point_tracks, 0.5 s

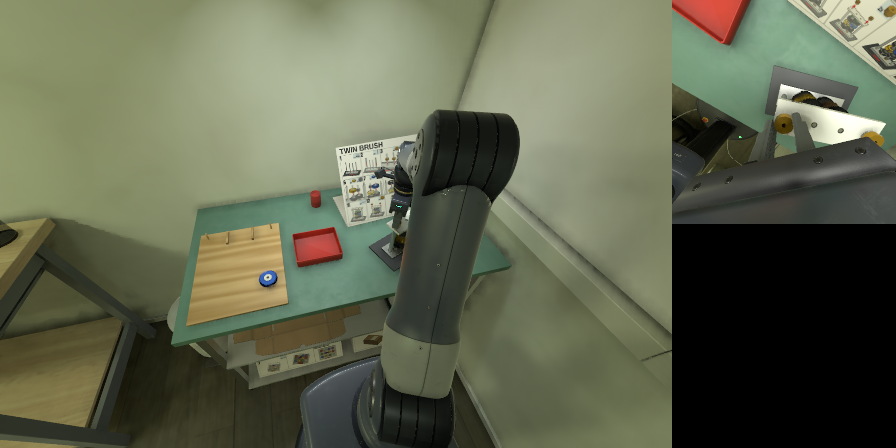R 189 -10 777, 0 69 72, 41 -66 63, 25. Base. Head -16 46. Camera 1543, 0 -69 -72
0: (403.9, 189.0, 0.691)
1: (394.3, 224.7, 0.763)
2: (398.1, 215.1, 0.792)
base: (0.000, 0.000, 0.000)
head: (-0.279, 0.802)

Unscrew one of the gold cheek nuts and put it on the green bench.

0: (404.1, 187.9, 0.689)
1: (401.1, 222.3, 0.765)
2: (392.0, 216.1, 0.784)
head: (-0.282, 0.801)
